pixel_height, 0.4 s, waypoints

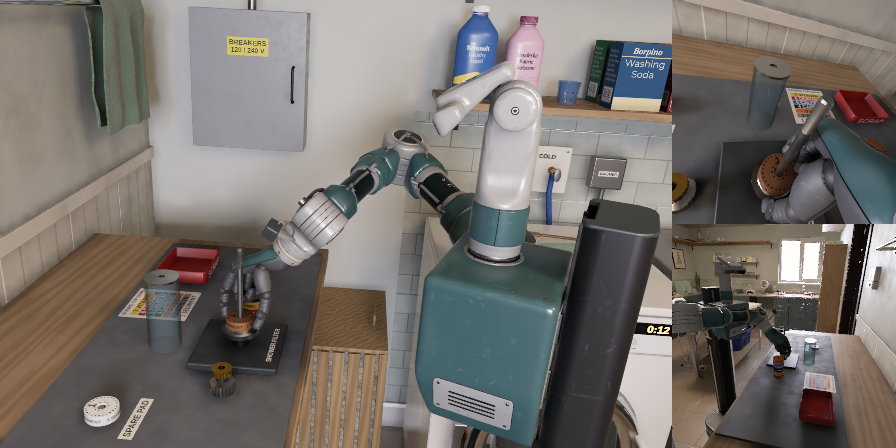R -139 506 892, -17 94 -28, -84 1 54, 38, tips 15 10 124, 15 83 125, 6 44 75, -10 40 66, -21 39 60. Base. Camera 580, 2 34 94, 100 -5 0

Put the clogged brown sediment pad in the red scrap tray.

R241315074500500500490t500507500i500491500m500500500r500500500l500500500 B500500500
